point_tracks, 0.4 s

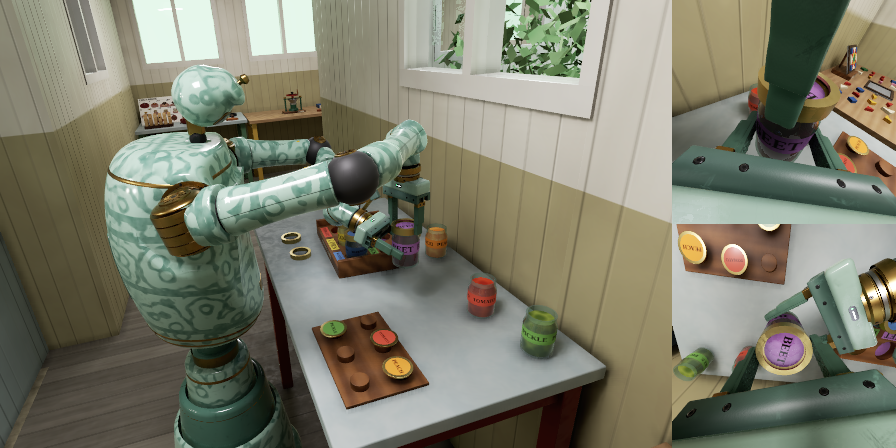R 171 2 1049, 6 91 40, -61 -29 74, 70. L 174 61 1076, 79 48 -37, -57 37 -74, 66. Base. Camera 662, -6 -92 -40
0: (404.9, 176.9, 1.001)
1: (418.4, 229.1, 1.016)
2: (391.5, 218.6, 1.082)
10: (365.2, 224.2, 1.121)
11: (396.4, 254.4, 1.044)
12: (411.8, 240.4, 1.108)
base: (0.000, 0.000, 0.000)

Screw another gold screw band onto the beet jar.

0: (404.8, 177.4, 1.002)
1: (403.0, 230.9, 1.015)
2: (405.7, 217.9, 1.085)
10: (365.0, 223.9, 1.121)
11: (397.3, 252.9, 1.048)
12: (410.7, 240.8, 1.104)
